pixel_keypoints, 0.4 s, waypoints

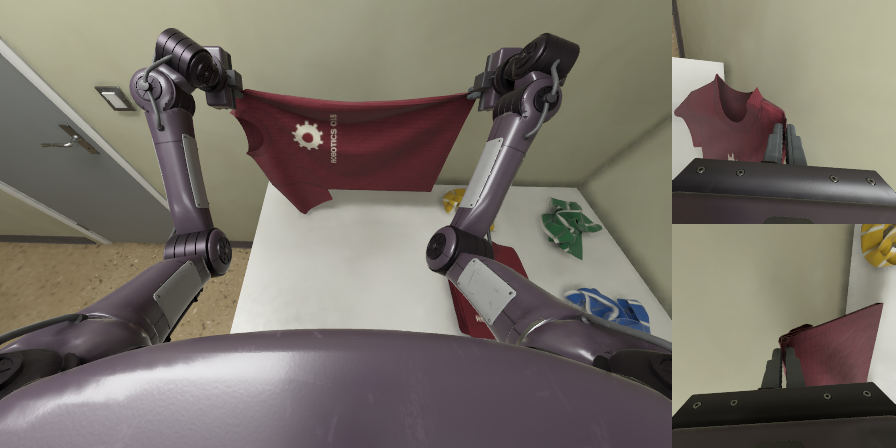R 358 -341 583, 1 -31 95, -1 95 31, 5. L -258 -348 588, 1 -30 95, 1 -95 -30, 4. Base. Head 0 57. Camera 1635, 0 -54 -84

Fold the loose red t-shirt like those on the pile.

R668282500637292498635313502 L377279500401291498402311502 B500500500
